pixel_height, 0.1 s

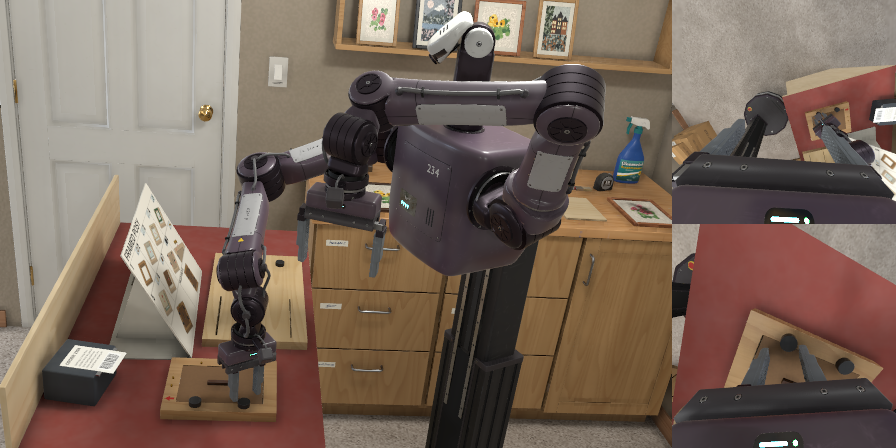R -102 969 1272, 0 100 0, -83 0 -55, 42. L 53 551 1080, 0 100 0, -96 0 29, 110. Base. Camera 1020, 4 41 91, 100 -9 0

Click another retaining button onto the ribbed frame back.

R248374062500498500508 L337259469500500500500
